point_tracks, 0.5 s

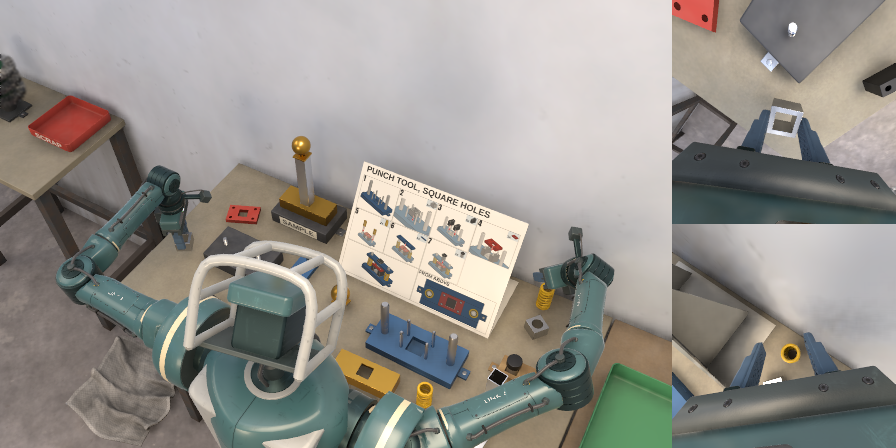R 498 115 1610, -12 8 99, 97 -22 13, 54. L -396 36 1790, 4 66 75, 0 75 -66, 39. Base. Camera 1429, -5 -66 -75
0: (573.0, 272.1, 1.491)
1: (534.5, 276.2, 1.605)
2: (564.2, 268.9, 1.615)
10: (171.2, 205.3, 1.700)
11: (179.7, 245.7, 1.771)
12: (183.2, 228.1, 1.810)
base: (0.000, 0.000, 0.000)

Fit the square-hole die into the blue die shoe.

0: (573.1, 272.1, 1.491)
1: (534.5, 276.2, 1.605)
2: (564.2, 268.9, 1.615)
10: (170.7, 208.3, 1.692)
11: (179.7, 247.5, 1.765)
12: (183.0, 232.7, 1.798)
